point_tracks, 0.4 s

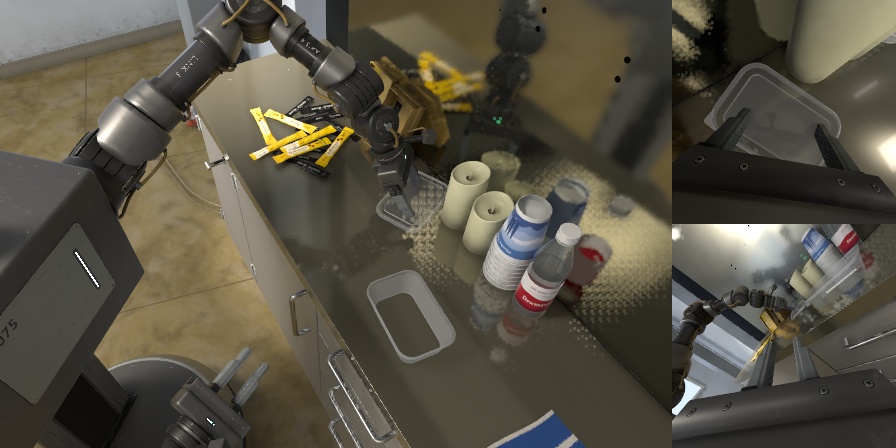R -131 219 789, 56 -65 51, 67 72 18, 26. L 167 -62 1096, 44 66 61, -26 74 -62, 90. Camera 821, 0 -64 -77
0: (198.5, 427.1, 0.728)
1: (241.5, 351.9, 0.785)
2: (262.0, 371.5, 0.793)
10: (390.8, 154.0, 1.023)
11: (407.1, 212.9, 1.062)
12: (415.3, 177.5, 1.130)

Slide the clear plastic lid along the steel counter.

0: (200.4, 386.0, 0.791)
1: (246.2, 321.4, 0.838)
2: (261.0, 340.4, 0.856)
10: (372.4, 168.2, 1.001)
11: (392.0, 225.8, 1.047)
12: (393.5, 188.0, 1.117)
